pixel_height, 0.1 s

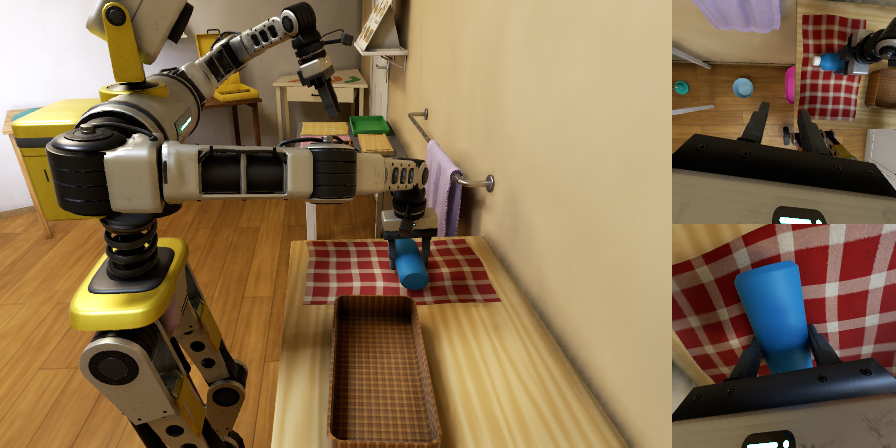R 158 525 814, 6 100 0, -100 6 -2, 59. L -6 242 1038, 37 93 -6, -16 0 -99, 41. Base. Camera 553, 0 47 88, 100 1 0

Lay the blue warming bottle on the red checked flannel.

R407263023500500500490 L333109311500500500500 B500500500
